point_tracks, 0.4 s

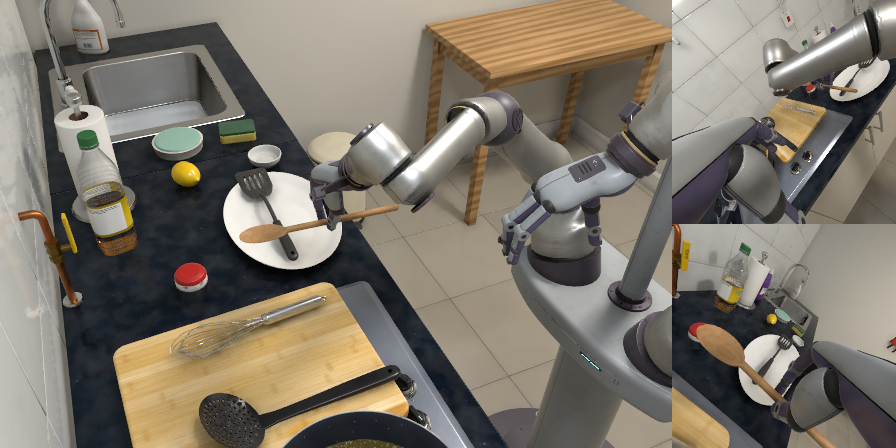R -14 -9 1150, -2 74 67, -47 -60 65, 6, tips 17 40 137, 24 63 138, 5 62 138, -12 59 133. L 304 22 905, 1 78 63, 100 -4 4, 106, tips 17 12 136, 28 -115 137, 6 -116 138, -18 -116 134. Camera 1810, -1 -78 -63
0: (328.6, 164.3, 1.069)
1: (330.8, 222.2, 1.141)
2: (324.1, 213.5, 1.158)
3: (0.017, 0.040, 0.137)
4: (0.024, 0.063, 0.138)
5: (0.005, 0.062, 0.138)
6: (-0.012, 0.059, 0.133)
10: (569.3, 168.3, 0.829)
11: (593.8, 236.7, 0.908)
12: (506.5, 240.7, 0.902)
13: (0.017, 0.012, 0.136)
14: (0.028, -0.115, 0.137)
15: (0.006, -0.116, 0.138)
16: (-0.018, -0.116, 0.134)

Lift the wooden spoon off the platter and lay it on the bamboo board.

0: (342.3, 206.6, 1.008)
1: (341.8, 262.7, 1.085)
2: (334.0, 256.0, 1.095)
3: (0.017, 0.060, 0.130)
4: (0.023, 0.051, 0.133)
5: (0.005, 0.056, 0.135)
6: (-0.012, 0.056, 0.132)
10: (569.4, 168.5, 0.829)
11: (593.9, 236.8, 0.908)
12: (506.6, 240.8, 0.902)
